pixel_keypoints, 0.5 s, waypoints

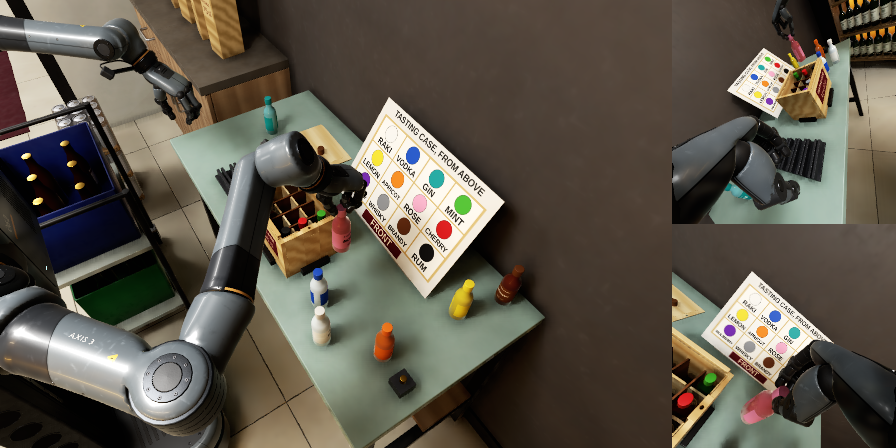R 9 -35 861, 2 63 78, 85 -43 32, 11, tips 16 32 123, 25 60 124, 6 61 124, -13 42 57. L -406 -282 1130, 1 64 77, -97 -18 16, 34, tips 17 -21 123, 26 -72 124, 6 -72 124, -13 -40 66. Base. Camera 911, -1 -64 -77

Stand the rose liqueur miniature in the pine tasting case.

R447332559450405555459400550t502519494i499492497m500491496r500500500 L331277500335336501356340499t500500500i500500500m500500500r500500500 B500500500
